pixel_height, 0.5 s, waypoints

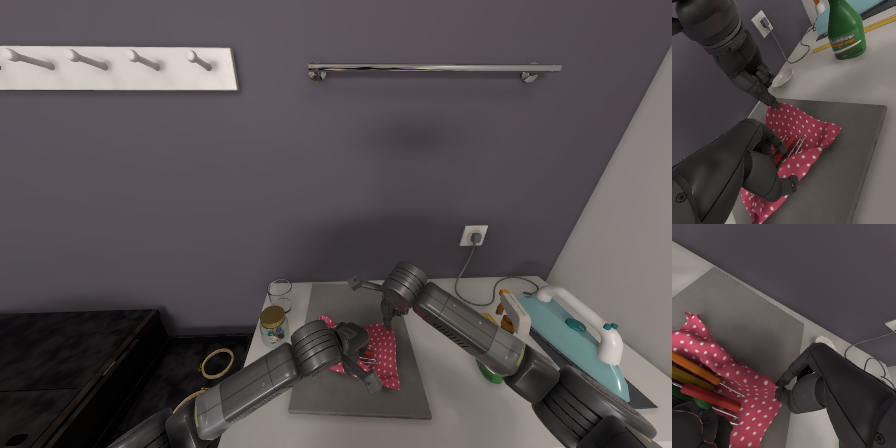R 138 516 425, -3 99 -14, 23 14 96, 0, tips 13 39 124, 17 52 126, 6 45 63, -10 43 56, -22 42 51. L 50 545 342, 6 99 8, -59 11 -80, 22, tips 15 -21 124, 15 -73 125, 6 -44 74, -10 -40 66, -21 -39 60. Base. Camera 820, 0 45 90, 100 0 0

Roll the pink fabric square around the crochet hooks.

R386323305500500500501t504516494i503486494m500500500r500500500l501499501 L357365253500500501499t500500500i500500500m500500500r500500500l500500499 B500500500
